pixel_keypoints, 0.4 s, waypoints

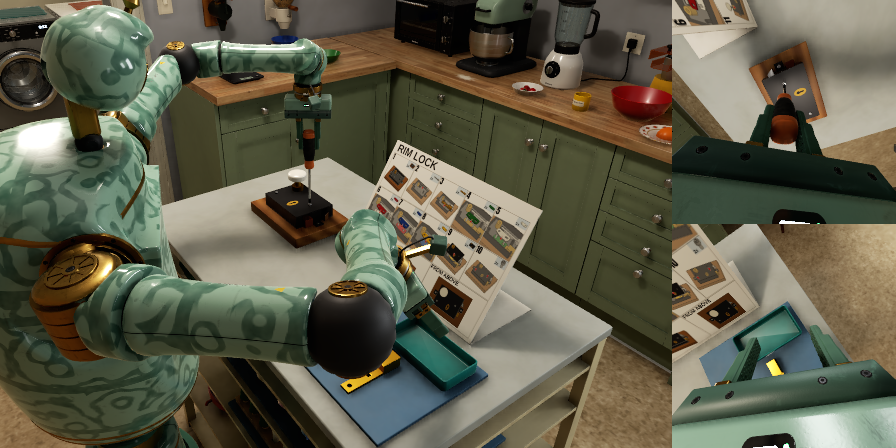R 160 152 955, 56 61 56, 26 51 -82, 70. L -67 -200 1405, 0 86 51, -100 -1 1, 28. Base. Camera 797, 0 -86 -52

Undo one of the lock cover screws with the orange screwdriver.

R558573500 L471309499470378503474381494 B500500500
